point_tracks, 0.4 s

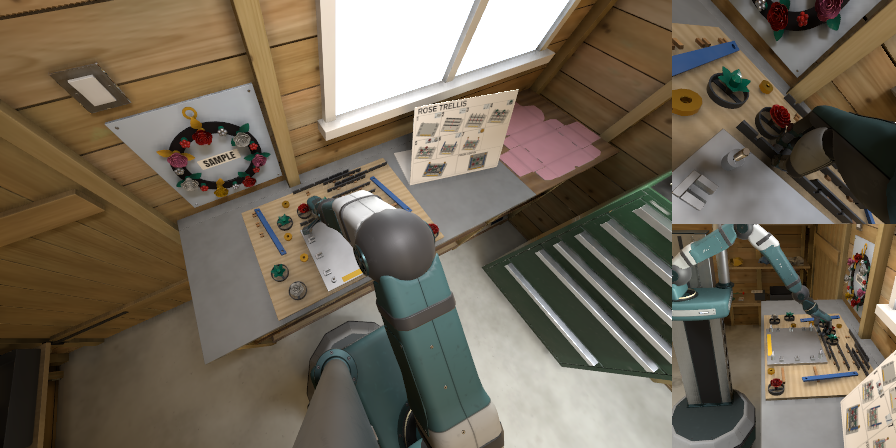R -70 -29 857, 4 43 90, -44 -80 41, 0, tips 15 39 124, 24 53 125, 6 54 125. Base. Head 63 63. Camera 1585, 0 -45 -89
0: (312.6, 198.7, 0.749)
1: (317.8, 217.4, 0.853)
2: (315.6, 213.3, 0.861)
3: (0.015, 0.039, 0.124)
4: (0.024, 0.053, 0.125)
5: (0.006, 0.054, 0.125)
base: (0.000, 0.000, 0.000)
head: (1.099, 1.098)

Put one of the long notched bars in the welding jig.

0: (304.7, 198.3, 0.727)
1: (310.0, 218.3, 0.830)
2: (307.9, 214.0, 0.838)
3: (0.017, 0.052, 0.119)
4: (0.022, 0.047, 0.123)
5: (0.006, 0.047, 0.122)
